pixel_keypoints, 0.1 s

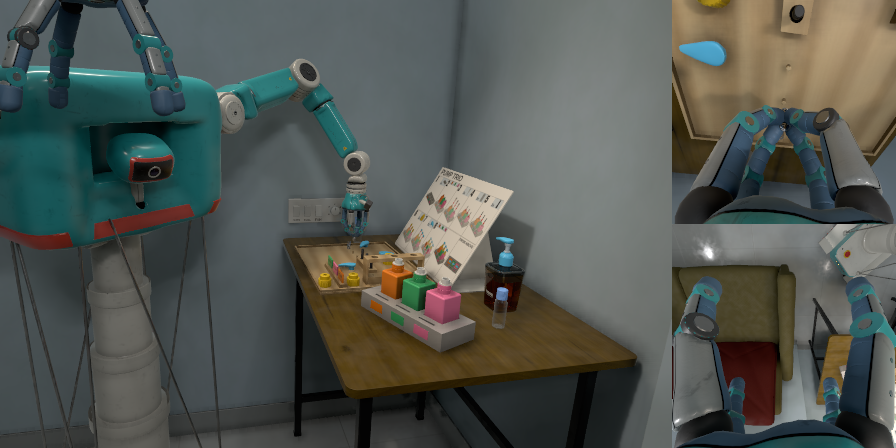R -193 -105 396, -3 97 26, 54 -20 82, 126, tips 0 -73 123, 72 0 123, 0 72 123, -72 0 123. L 58 26 1453, -2 97 26, -40 23 -89, 6, tips 0 9 123, 8 0 123, 0 -10 123, -11 0 123. Base. Camera 1222, 3 -97 -26

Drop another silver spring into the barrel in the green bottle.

R256107500 L524444470521504473523502468t500494497i491500495m500509496r509500496 B500500500
